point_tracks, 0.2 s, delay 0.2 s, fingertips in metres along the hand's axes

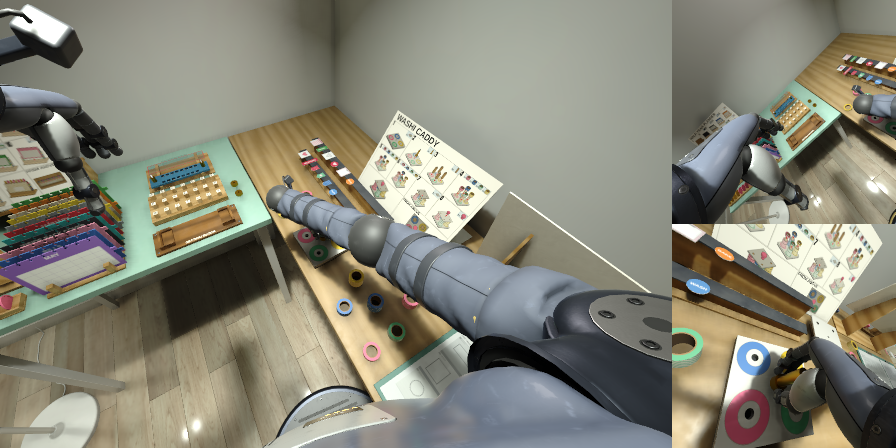R -41 34 844, 0 62 78, 99 -12 9, 18, tips 11 28 124, 25 61 126, 6 61 125, -10 42 56, -22 42 51. L -307 -65 346, 0 62 79, 34 74 -58, 96, tips 15 12 123, 21 -106 124, 4 -106 125, -13 -107 122, -28 -104 102. Base. Head -20 52. Camera 728, 0 -62 -79
0: (320.7, 208.8, 0.750)
1: (316.5, 234.2, 0.842)
2: (328.1, 232.8, 0.846)
3 thumb: (0.011, 0.028, 0.124)
4 index: (0.025, 0.061, 0.126)
5 middle: (0.006, 0.061, 0.125)
6 ring: (-0.010, 0.042, 0.056)
7 little: (-0.022, 0.042, 0.051)
10: (14.1, 77.6, 0.251)
11: (93.5, 204.1, 0.312)
12: (108.8, 148.1, 0.379)
13 thumb: (0.015, 0.012, 0.123)
14 index: (0.021, -0.106, 0.124)
15 middle: (0.004, -0.106, 0.125)
16 ring: (-0.013, -0.107, 0.122)
17 little: (-0.028, -0.104, 0.102)
base: (0.000, 0.000, 0.000)
head: (-0.349, 0.909)

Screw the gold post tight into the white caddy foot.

0: (320.3, 208.3, 0.751)
1: (313.8, 234.0, 0.843)
2: (330.1, 232.0, 0.848)
3 thumb: (0.013, 0.022, 0.124)
4 index: (0.024, 0.069, 0.126)
5 middle: (0.006, 0.070, 0.125)
6 ring: (-0.010, 0.042, 0.060)
7 little: (-0.021, 0.040, 0.054)
10: (15.6, 77.0, 0.252)
11: (94.5, 203.3, 0.313)
12: (109.5, 147.5, 0.380)
head: (-0.347, 0.908)
